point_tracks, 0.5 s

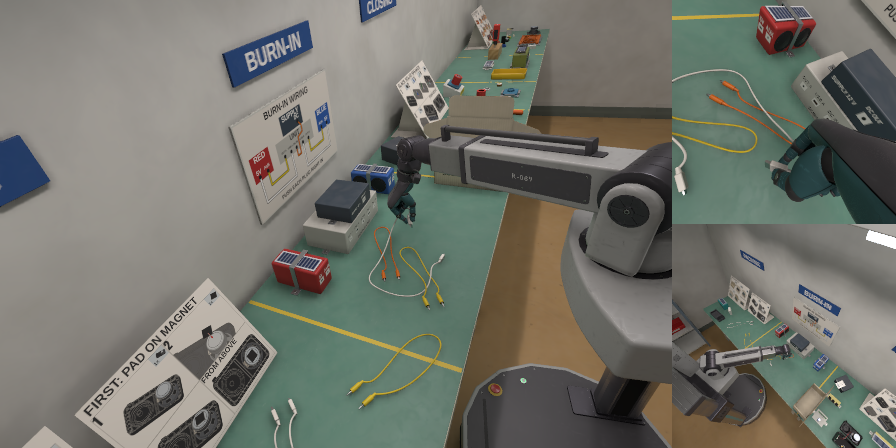R 235 -17 1173, 55 73 40, -82 39 41, 0, tips 17 43 122, 16 62 122, 7 33 70, -8 29 64, -17 31 57. Base. Camera 785, -15 -80 -58
0: (390.6, 188.3, 1.126)
1: (412.0, 216.2, 1.169)
2: (406.3, 218.7, 1.178)
3: (0.017, 0.043, 0.122)
4: (0.016, 0.062, 0.122)
5: (0.007, 0.033, 0.070)
6: (-0.008, 0.029, 0.064)
7: (-0.017, 0.031, 0.057)
base: (0.000, 0.000, 0.000)

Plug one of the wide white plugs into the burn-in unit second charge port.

0: (396.2, 179.0, 1.178)
1: (408.7, 214.5, 1.184)
2: (403.6, 215.3, 1.199)
3: (0.016, 0.048, 0.120)
4: (0.016, 0.058, 0.121)
6: (-0.009, 0.029, 0.063)
7: (-0.016, 0.031, 0.057)
